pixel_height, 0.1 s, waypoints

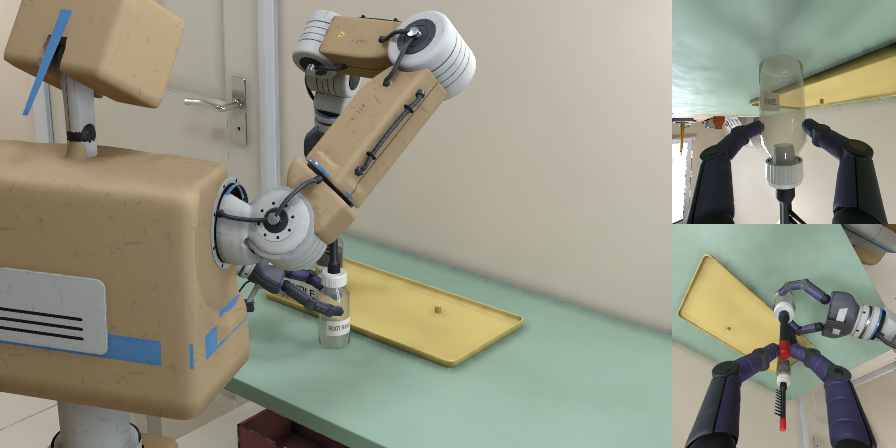R -2 601 1672, 0 98 21, -100 0 -1, 8, tips 0 -12 145, 0 12 145. L -1 763 1674, 88 47 2, -3 0 100, 43, tips 0 29 145, 0 -31 146. Base. Camera 838, 0 35 94, 100 0 0

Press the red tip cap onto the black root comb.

R333210233499499500492t500516492i500476488 L333300075501501500485t500472490i500540484 B500500500
